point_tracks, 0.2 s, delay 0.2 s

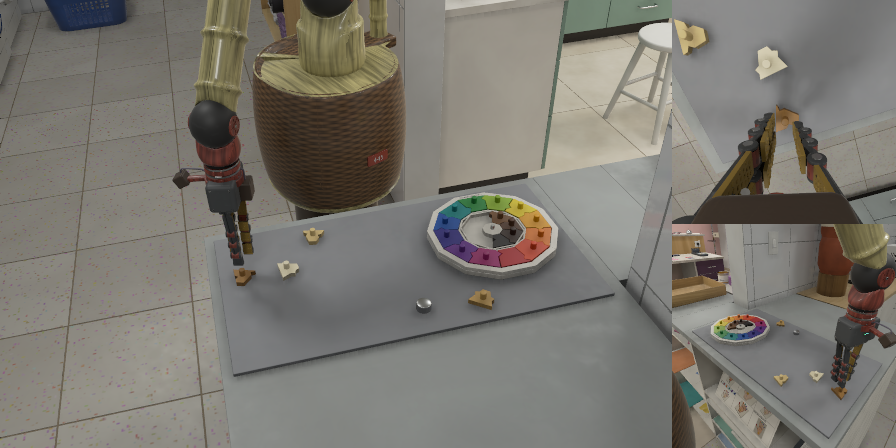R -186 51 1347, 7 79 60, -7 61 -79, 22. Base. Camera 922, -6 -79 -60
0: (228.0, 198.8, 1.275)
1: (240.1, 242.8, 1.364)
2: (236.1, 256.9, 1.330)
base: (0.000, 0.000, 0.000)

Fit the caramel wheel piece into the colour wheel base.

0: (227.5, 204.6, 1.281)
1: (239.1, 248.2, 1.370)
2: (235.1, 262.4, 1.336)
